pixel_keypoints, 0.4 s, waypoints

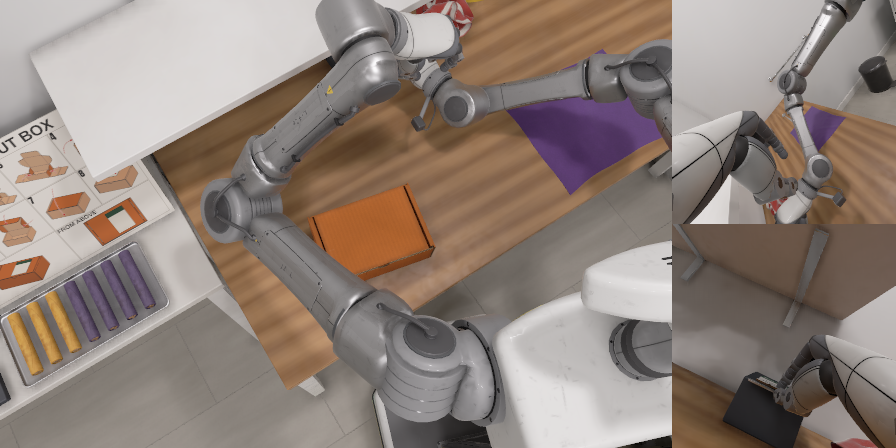R 81 -358 1230, -58 -27 77, -36 -76 -54, 0, tips 18 44 133, 18 59 136, 7 48 69, -11 45 61. L 151 -245 927, 12 12 99, -95 31 8, 18, tips 15 -27 134, 17 -75 135, 7 -47 80, -11 -44 72. Base. Camera 1136, -3 -32 -95

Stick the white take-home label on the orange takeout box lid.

R584251465545254468542240468t499509497i502487495m500501499r500502499 L597221498583277498605265498t500500500i499500500m500500500r500500500 B500500500
